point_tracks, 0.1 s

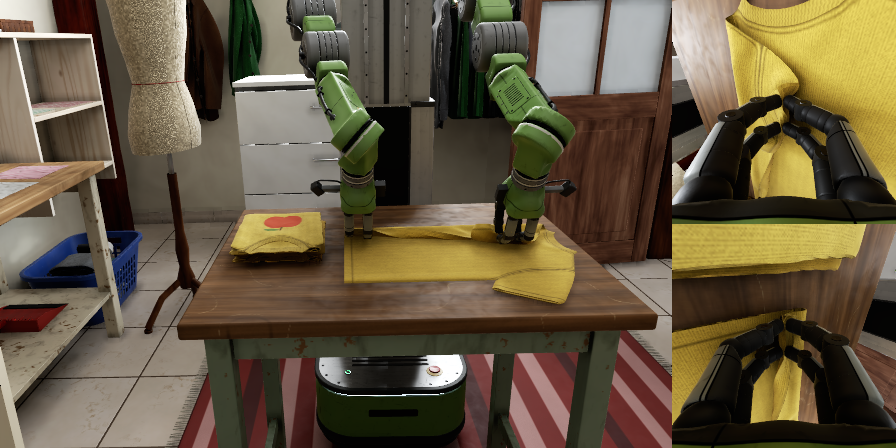R 47 10 1097, 4 65 76, 0 -76 65, 0, tips 18 -7 147, 18 9 148, -18 7 148, -18 -9 147. L 344 19 1034, 4 65 76, 0 76 -65, 0, tips 18 6 146, 18 -9 147, -18 -9 147, -18 6 147. Base. Camera 1182, -3 -94 -33
0: (356.8, 187.8, 1.006)
1: (357.3, 231.4, 1.091)
2: (357.0, 224.1, 1.104)
3: (0.018, -0.007, 0.147)
4: (0.018, 0.009, 0.148)
5: (-0.018, 0.007, 0.148)
6: (-0.018, -0.009, 0.147)
10: (522.9, 190.6, 0.942)
11: (509.9, 236.7, 1.027)
12: (507.7, 228.9, 1.040)
13: (0.018, 0.006, 0.146)
14: (0.018, -0.009, 0.147)
15: (-0.018, -0.009, 0.147)
16: (-0.018, 0.006, 0.147)
base: (0.000, 0.000, 0.000)

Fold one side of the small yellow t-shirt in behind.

0: (356.5, 187.6, 1.004)
1: (357.0, 231.3, 1.089)
2: (356.7, 224.0, 1.102)
3: (0.018, 0.024, 0.127)
4: (0.018, -0.035, 0.116)
5: (-0.018, -0.036, 0.115)
6: (-0.018, 0.034, 0.115)
10: (522.9, 191.0, 0.941)
11: (509.9, 237.0, 1.026)
12: (507.6, 229.2, 1.039)
13: (0.018, -0.023, 0.127)
14: (0.018, 0.034, 0.114)
15: (-0.018, 0.033, 0.116)
16: (-0.018, -0.035, 0.116)
